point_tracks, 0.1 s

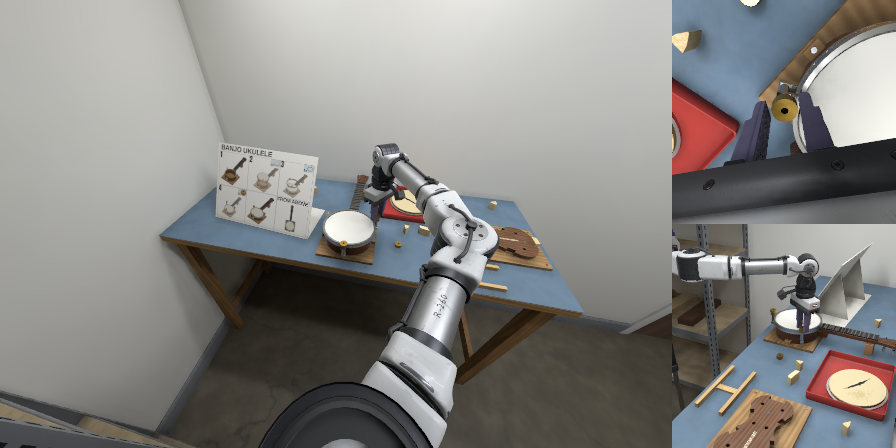R 148 -32 805, 0 76 65, -73 45 -51, 29. Base. Camera 604, 0 -75 -66
0: (380.6, 185.2, 0.726)
1: (380.5, 211.3, 0.817)
2: (371.7, 217.1, 0.792)
base: (0.000, 0.000, 0.000)

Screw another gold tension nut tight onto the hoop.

0: (380.3, 185.2, 0.727)
1: (380.9, 210.9, 0.819)
2: (371.4, 217.5, 0.791)
